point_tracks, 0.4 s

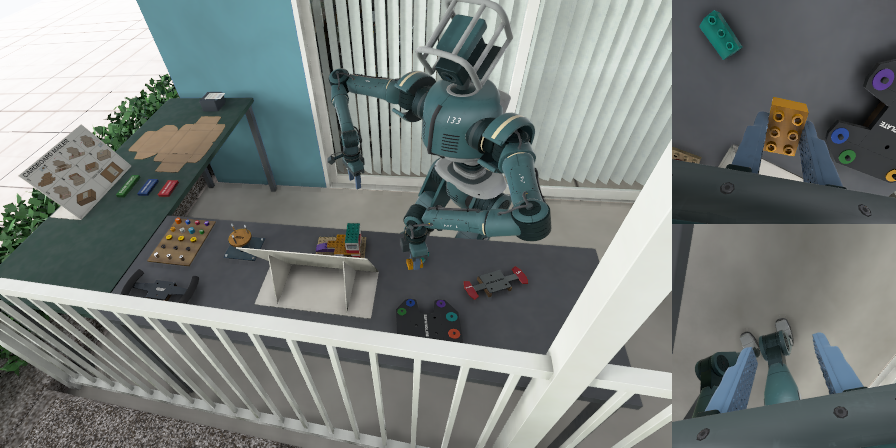R 79 -176 1585, 12 69 71, -40 -62 68, 56. L 261 125 1261, 13 69 71, 13 70 -70, 30. Base. Camera 1129, -13 -69 -71
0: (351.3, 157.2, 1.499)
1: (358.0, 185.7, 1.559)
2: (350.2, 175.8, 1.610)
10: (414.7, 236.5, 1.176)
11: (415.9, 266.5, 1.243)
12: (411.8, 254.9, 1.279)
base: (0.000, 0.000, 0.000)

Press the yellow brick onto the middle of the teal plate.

0: (351.3, 157.2, 1.500)
1: (358.0, 185.8, 1.559)
2: (350.2, 175.9, 1.610)
10: (387.1, 220.5, 1.217)
11: (388.4, 247.1, 1.296)
12: (387.6, 242.7, 1.310)
